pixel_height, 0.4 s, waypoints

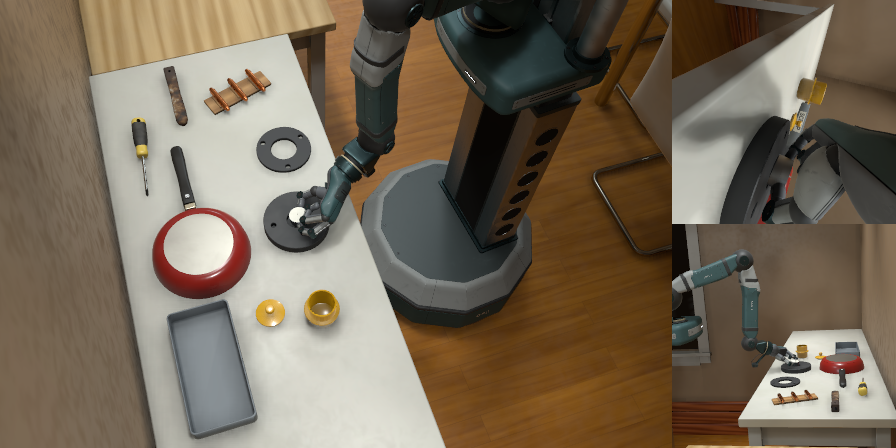R -63 1264 746, -86 51 -4, 4 -2 -100, 20, tips 16 23 106, 17 70 108, 6 45 63. Base. Camera 1293, 1 87 50, 100 -2 0

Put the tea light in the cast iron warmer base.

R295218021500500500485t501505498i501494498m500500500 B500500500
